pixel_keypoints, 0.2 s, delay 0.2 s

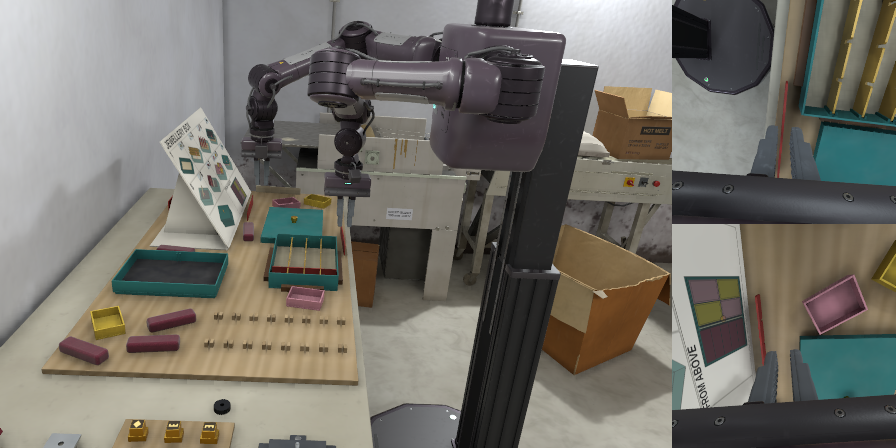R -213 -125 1535, -6 92 38, 100 3 9, 13. L 22 -7 1344, -6 93 37, -100 -3 -8, 12. Base. Camera 592, 6 -92 -38

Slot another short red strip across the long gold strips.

R414385509408445509419445509 L511430505501497506514498505 B500500500
